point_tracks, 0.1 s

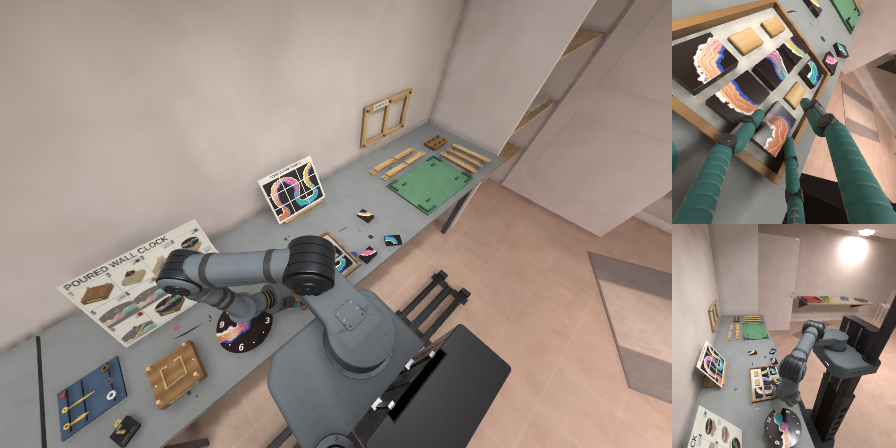R -110 254 955, 59 0 81, 49 -80 -35, 69. Base. Head -41 52. Camera 946, 0 -62 -78
0: (285.4, 292.6, 0.858)
1: (303.0, 293.3, 0.971)
2: (312.9, 277.7, 0.939)
base: (0.000, 0.000, 0.000)
head: (-0.714, 0.901)

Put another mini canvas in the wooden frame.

0: (284.6, 292.8, 0.854)
1: (302.1, 294.0, 0.968)
2: (312.7, 277.3, 0.935)
head: (-0.711, 0.901)
